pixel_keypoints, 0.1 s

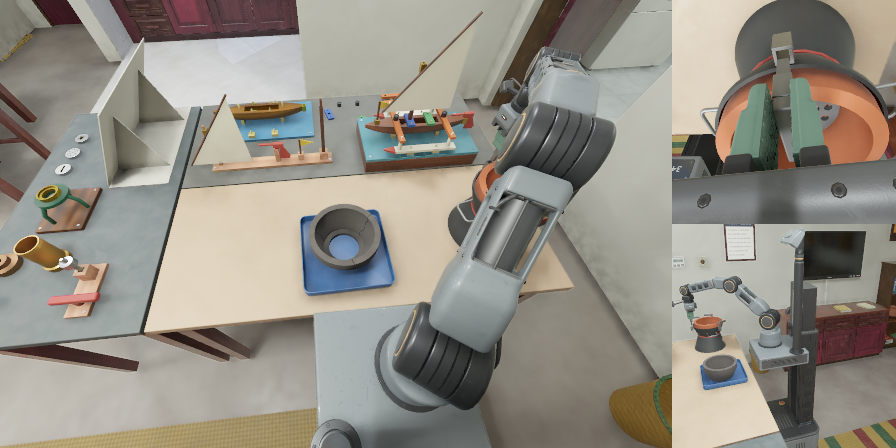R 435 -210 716, 1 54 84, 96 -22 14, 13. Base. Head -5 57. Camera 739, -1 -54 -84

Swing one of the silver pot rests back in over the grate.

R689321516660384515666381513 B500500500
